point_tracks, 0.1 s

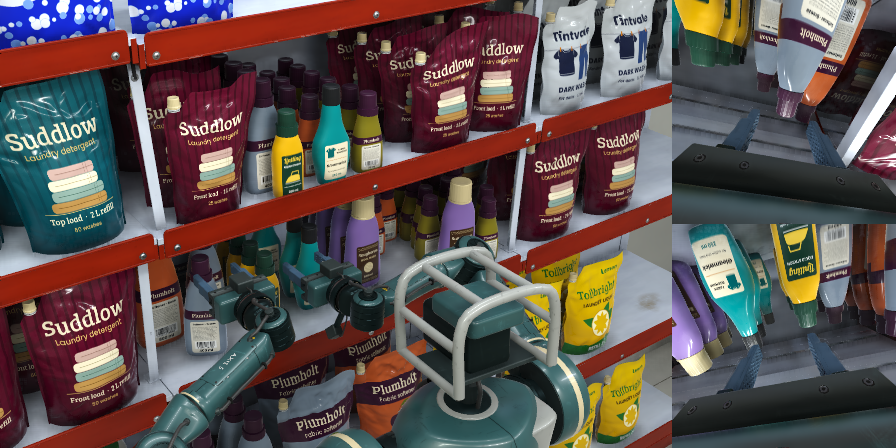R -64 79 1795, -58 -38 72, -81 26 -52, 64. L -220 96 1678, -56 -39 73, -83 26 -50, 66. Base. Camera 2121, 0 -88 -47
0: (338.1, 288.9, 1.709)
1: (320.3, 256.6, 1.817)
2: (284.9, 268.8, 1.773)
10: (248.1, 304.5, 1.591)
11: (195.3, 281.7, 1.657)
12: (236.8, 268.2, 1.699)
base: (0.000, 0.000, 0.000)

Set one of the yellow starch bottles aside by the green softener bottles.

0: (319.9, 295.1, 1.703)
1: (302.8, 262.4, 1.811)
2: (266.9, 275.0, 1.767)
10: (248.0, 304.7, 1.590)
11: (195.3, 281.8, 1.657)
12: (236.8, 268.3, 1.699)
